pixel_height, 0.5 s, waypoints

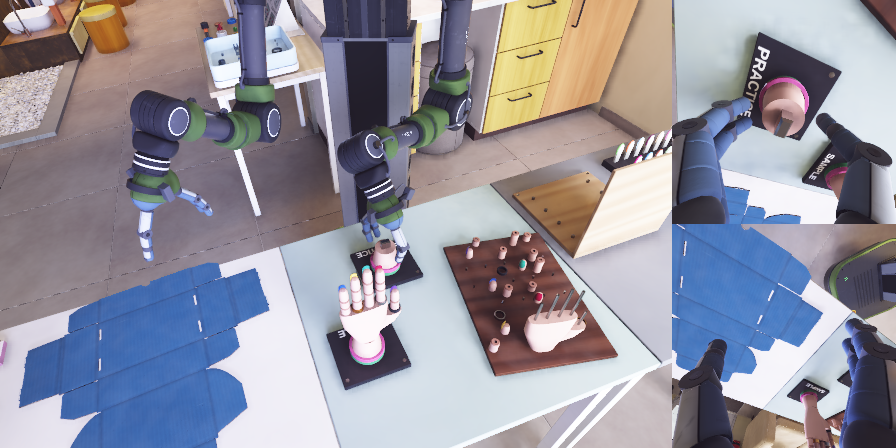R -378 567 577, 0 100 1, 57 0 82, 126, tips 0 -75 146, 12 74 147, -12 74 147. L 46 712 627, 0 100 1, 57 1 -82, 72, tips 0 45 146, 12 -44 147, -12 -44 147. Base. Camera 792, -7 71 70, 100 10 0

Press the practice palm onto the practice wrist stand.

R177229225 L384231122500500500509t500505500i500496500m500495500 B500500500
